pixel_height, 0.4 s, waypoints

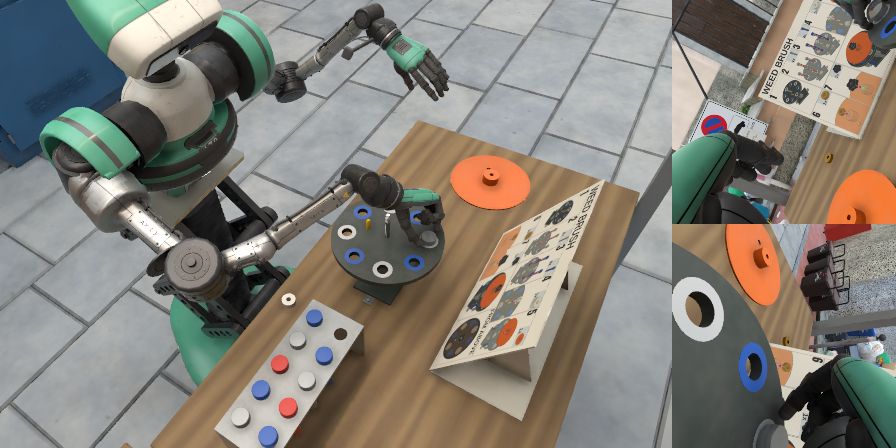R 150 804 659, 38 84 -38, 72 -1 70, 26, tips 15 18 124, 15 75 126, 7 42 70, -10 40 61, -21 40 56. L 178 714 1046, 49 87 -9, -42 33 85, 96, tips 15 12 123, 21 -106 124, 4 -106 125, -13 -107 122, -28 -104 102. Base. Camera 966, -4 76 65, 100 5 0

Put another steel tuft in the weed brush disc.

R427215226500501500499t500501500i500500499m500501504r500501505l500500503
